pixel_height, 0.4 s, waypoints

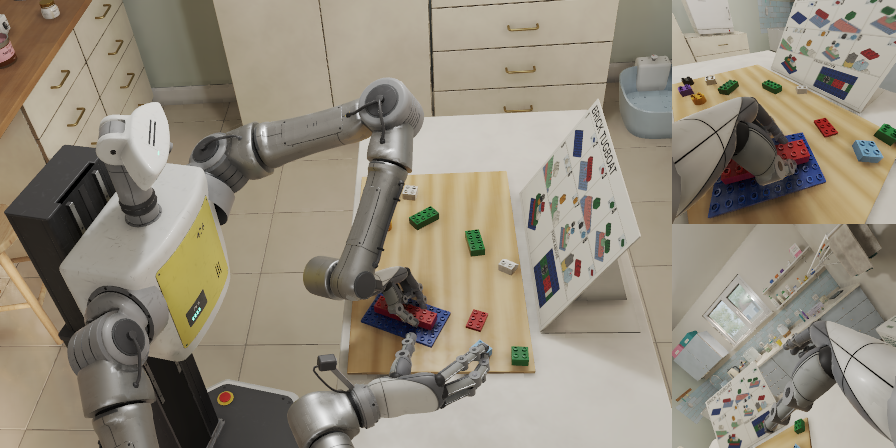R 62 944 727, 51 14 85, 86 -15 -49, 104, tips 9 -10 133, 25 112 135, 7 113 135, -11 113 131. L 34 1177 992, 49 83 -26, -46 -1 -89, 14, tips 15 -29 134, 16 -70 135, 7 -49 67, -11 -47 60. Camera 1216, -8 68 73, 99 11 0

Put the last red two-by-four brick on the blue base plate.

R444344272500500500500 L417311038500500500486t502466487i507534485m500501501r500501500
